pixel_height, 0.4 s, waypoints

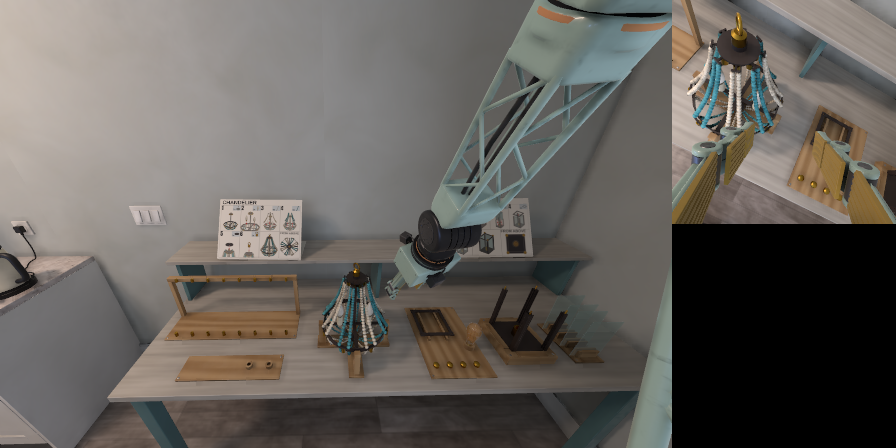R 220 485 563, 1 86 50, 93 -19 32, 80. Base. Camera 907, 0 42 91, 100 0 0

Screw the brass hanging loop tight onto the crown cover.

R405286422499500500500 B500500500
